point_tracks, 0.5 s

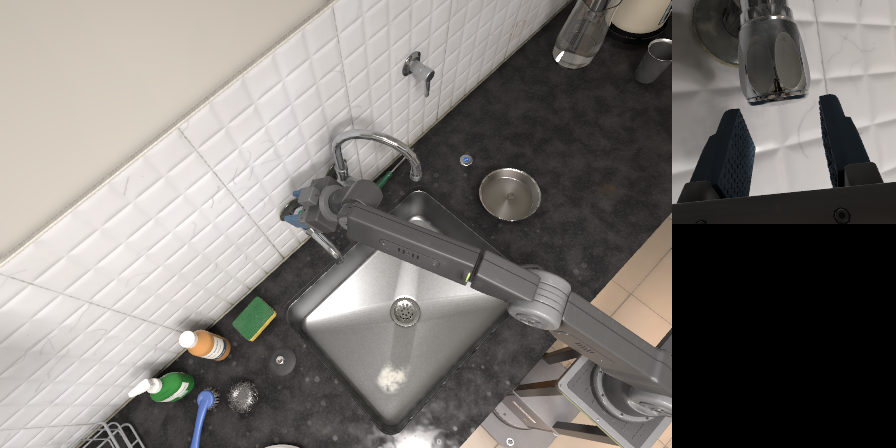R -78 -31 882, -69 7 72, -27 90 -34, 47. Camera 1914, -14 -38 -91
0: (337.6, 201.9, 0.795)
1: (302.4, 193.8, 0.893)
2: (292.9, 222.5, 0.871)

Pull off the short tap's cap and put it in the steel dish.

0: (338.2, 203.3, 0.800)
1: (299.8, 204.0, 0.890)
2: (296.5, 213.7, 0.882)
